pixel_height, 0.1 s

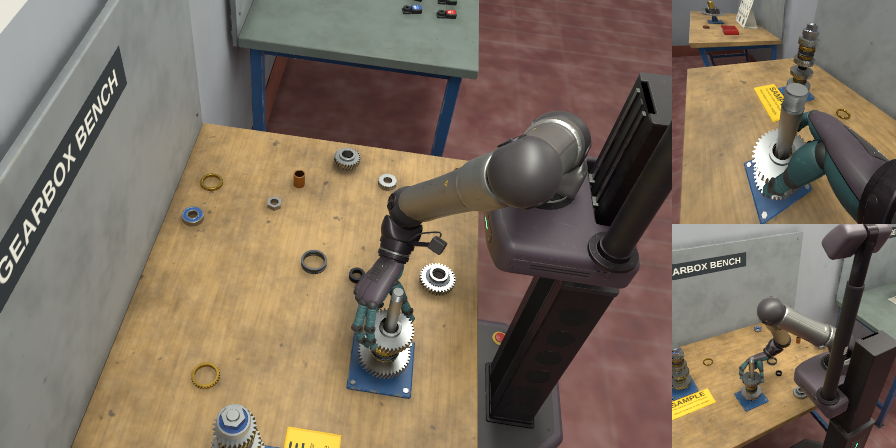R 170 1094 673, 29 87 -39, -80 0 -60, 85, tips 14 -5 125, 23 94 126, 6 95 126, -10 43 56, -22 42 51. Base. Camera 1236, 5 76 65, 100 -6 0

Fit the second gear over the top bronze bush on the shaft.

R387333126500500500485t503532502i499483501m500483499r500499500l500500500
